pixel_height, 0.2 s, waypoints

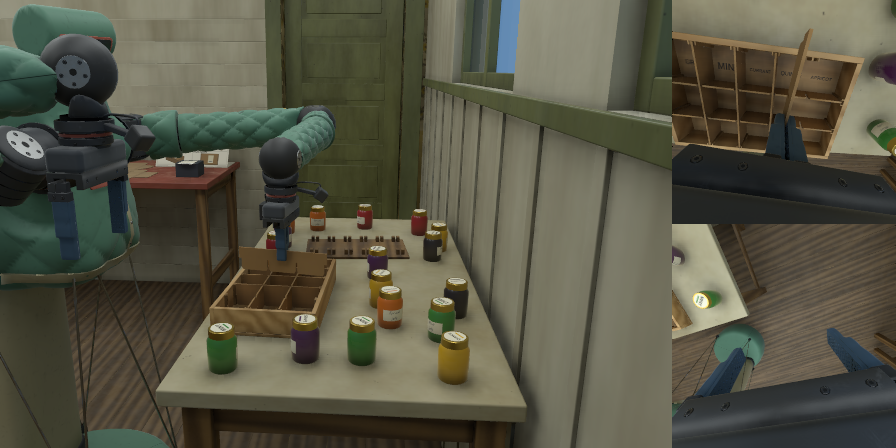R -313 212 727, 0 100 0, -14 0 -99, 110. L -113 386 1188, 0 100 1, -23 1 -97, 2. Base. Camera 526, 0 26 97, 100 0 0

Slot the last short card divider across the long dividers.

R096235314500500500500 L272260135500490500498 B500500500
